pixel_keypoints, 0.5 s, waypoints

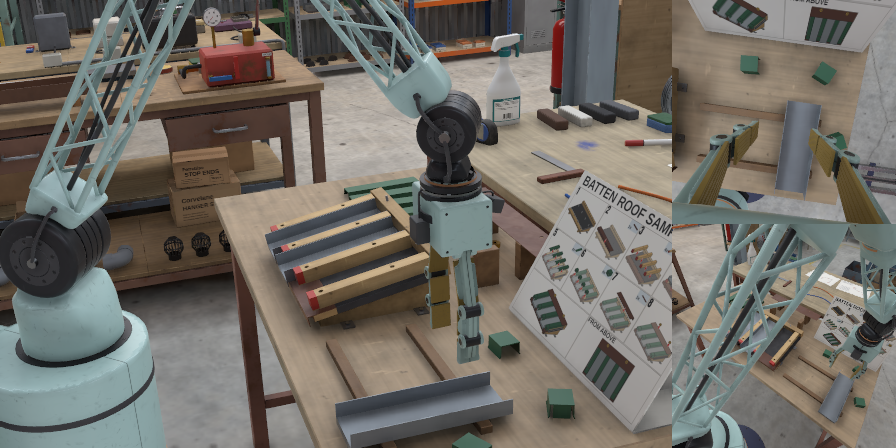R 185 169 1373, 7 91 41, 27 38 -89, 99. Base. Camera 816, -6 -92 -38

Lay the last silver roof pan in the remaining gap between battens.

R625611487612686487641744485 B500500500
